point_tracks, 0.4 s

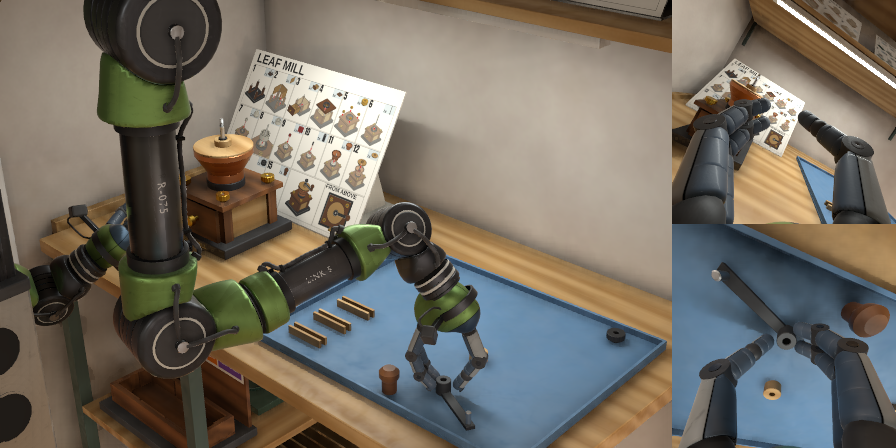R 156 220 1483, 3 90 43, -94 -12 31, 21, tips 0 -20 145, 12 19 147, -12 19 147. L -298 -44 1715, 55 -67 50, 59 -12 -80, 30, tips 0 24 145, 12 -23 146, -12 -23 146. Base. Camera 880, -3 -90 -44
0: (446.2, 304.1, 1.431)
1: (458.8, 379.5, 1.477)
2: (430.5, 374.6, 1.490)
3: (0.000, -0.020, 0.145)
4: (0.012, 0.019, 0.147)
5: (-0.012, 0.019, 0.147)
10: (106.2, 245.8, 1.654)
11: (161.1, 194.2, 1.695)
12: (147.6, 198.6, 1.735)
13: (0.000, 0.024, 0.145)
14: (0.012, -0.023, 0.146)
15: (-0.012, -0.023, 0.146)
base: (0.000, 0.000, 0.000)

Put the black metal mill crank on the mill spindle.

0: (446.4, 304.7, 1.431)
1: (452.9, 379.0, 1.480)
2: (436.8, 376.3, 1.487)
3: (0.000, -0.007, 0.141)
4: (0.012, 0.009, 0.144)
5: (-0.012, 0.009, 0.144)
10: (106.2, 245.8, 1.654)
11: (161.1, 194.3, 1.695)
12: (147.6, 198.6, 1.735)
